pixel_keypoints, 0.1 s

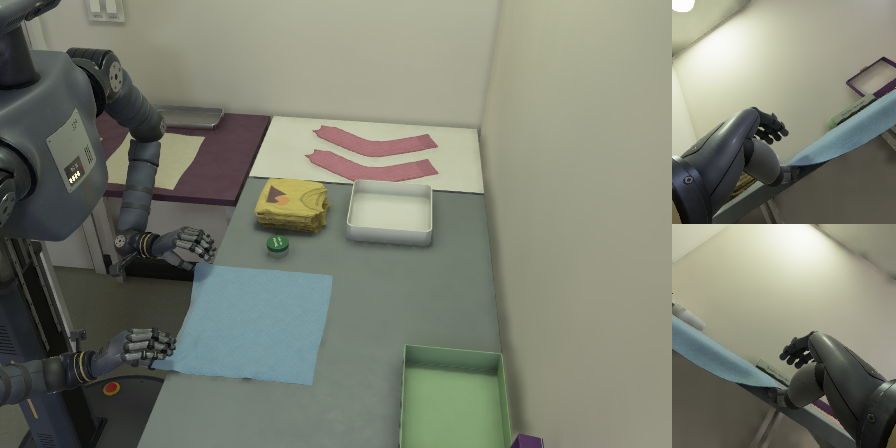R -349 264 1329, 91 26 33, 40 -77 -49, 47, tips 15 16 124, 21 78 125, 4 78 125, -13 79 122, -27 81 109. L -316 94 1553, 86 51 0, -38 62 68, 48, tips 15 -15 124, 21 -78 125, 4 -78 126, -13 -79 122, -27 -81 109. Base. Camera 1042, 1 -80 -60

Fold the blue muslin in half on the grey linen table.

R269673500324709501334673499t500500500i500500500m500500500r500500500l500500500 L324519500364568498371546502t500500500i500500500m500499500r500500500l500499500 B500500500
